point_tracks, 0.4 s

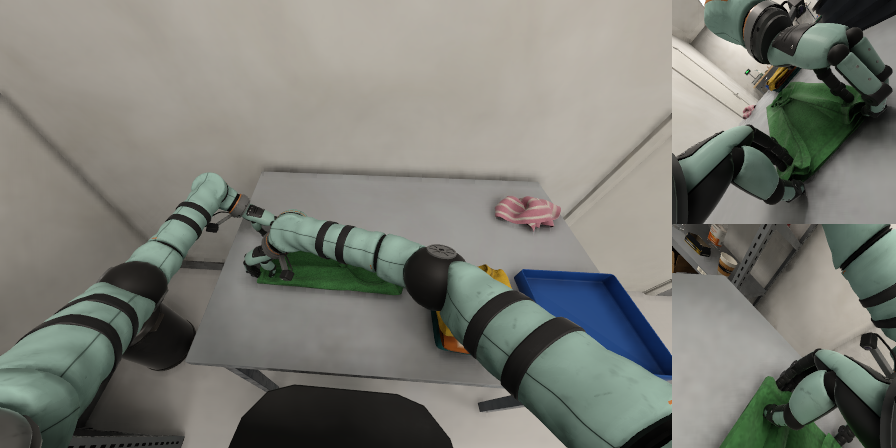R -187 128 648, 1 64 77, -99 -8 7, 22, tips 13 21 105, 17 55 105, 3 56 105. L -177 35 723, 21 64 74, -97 6 23, 21, tips 13 -21 105, 17 -54 106, 4 -56 105. Base. Camera 592, -1 -64 -77
0: (250.2, 246.0, 0.556)
1: (270.6, 273.3, 0.647)
2: (254.7, 271.8, 0.650)
3: (0.013, 0.021, 0.105)
4: (0.017, 0.055, 0.105)
5: (0.003, 0.056, 0.105)
10: (255.0, 206.5, 0.634)
11: (267.1, 235.6, 0.728)
12: (280.2, 234.9, 0.718)
13: (0.013, -0.021, 0.105)
14: (0.017, -0.054, 0.106)
15: (0.004, -0.056, 0.105)
base: (0.000, 0.000, 0.000)

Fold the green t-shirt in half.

0: (252.9, 246.8, 0.559)
1: (269.9, 273.7, 0.650)
2: (259.5, 272.8, 0.652)
3: (0.013, 0.028, 0.105)
4: (0.017, 0.046, 0.106)
5: (0.003, 0.048, 0.105)
10: (255.7, 208.0, 0.639)
11: (272.1, 236.8, 0.728)
12: (279.5, 236.2, 0.722)
13: (0.013, -0.030, 0.105)
14: (0.017, -0.043, 0.106)
15: (0.004, -0.047, 0.106)
